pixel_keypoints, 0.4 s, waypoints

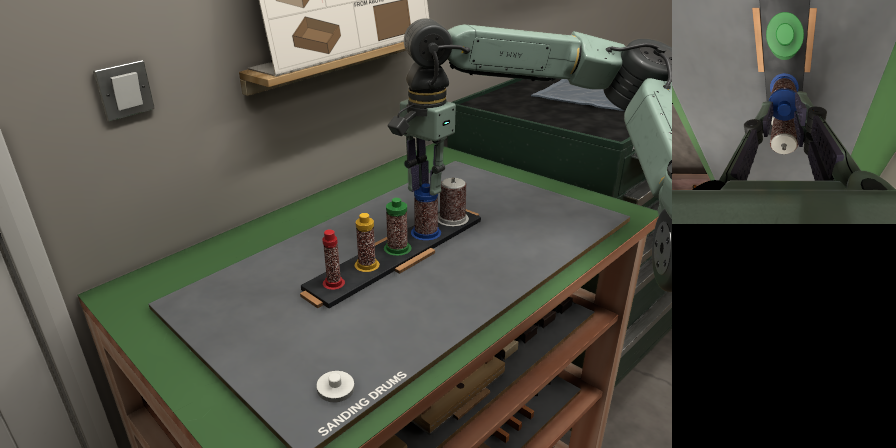R 165 -77 1049, 7 87 48, -65 -33 69, 28. Base. Camera 579, -7 -87 -48

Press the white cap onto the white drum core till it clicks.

R585323466 B500500500
